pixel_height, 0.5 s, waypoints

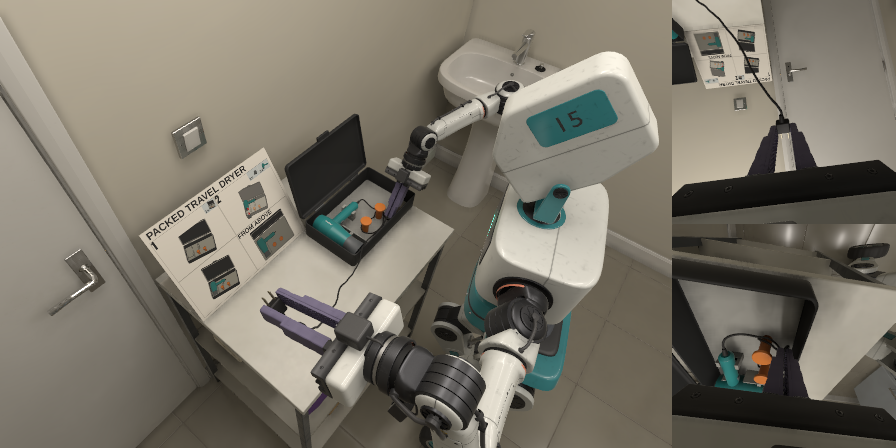R 197 1056 901, -30 88 -37, 77 0 -63, 3. L -70 551 295, -78 29 55, -57 0 -82, 23. Base. Camera 1106, 2 78 63, 100 -2 0

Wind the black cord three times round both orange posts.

R381216062500500500497 L219331494497494496477 B500500500
